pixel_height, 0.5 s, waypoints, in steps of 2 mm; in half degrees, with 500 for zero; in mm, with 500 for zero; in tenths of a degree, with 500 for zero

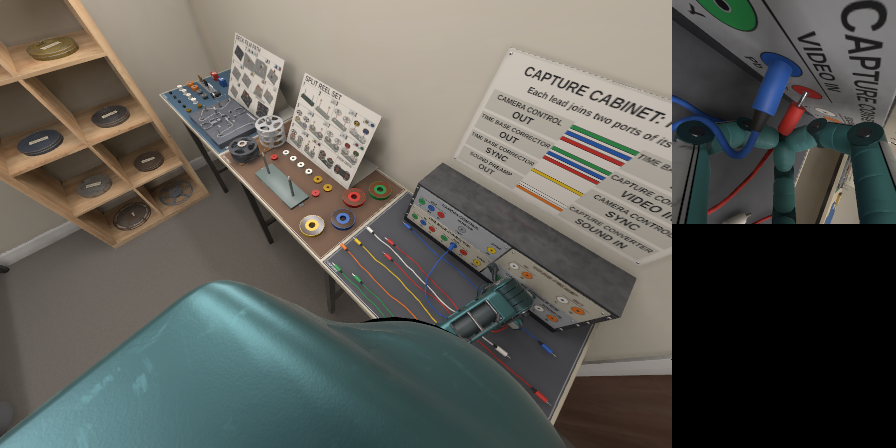R 522 714 165, 77 62 -13, 45 -68 -59, 2, tips 0 -14 137, 9 5 135, -3 2 137. Base. Camera 1614, 0 84 55, 100 0 0

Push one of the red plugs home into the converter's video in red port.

R517308455504493496498t500506496i495497496m508495493 B500500500
